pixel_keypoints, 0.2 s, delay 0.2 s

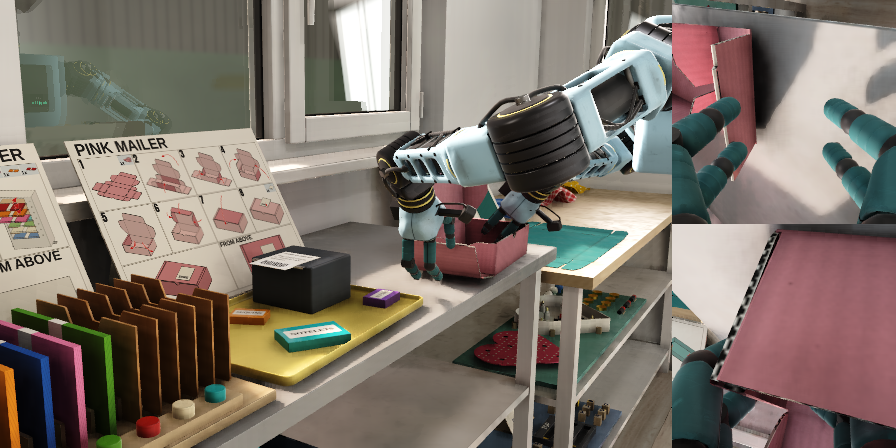R 337 21 1516, -41 63 67, -56 40 -72, 3, tips 19 -8 131, 19 10 130, -19 7 129, -19 -12 131. L 166 56 1211, 28 70 66, -39 71 -59, 56, tips 18 35 131, 19 -38 131, -19 -36 131, -19 38 131. Base. Camera 344, 0 -98 -19

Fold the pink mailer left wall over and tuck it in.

R687461500657513499654518502t500529480i500463476m500473485r500546455 L583505508594587522603543509t500492500i500508500m500508500r500492500 B500500500
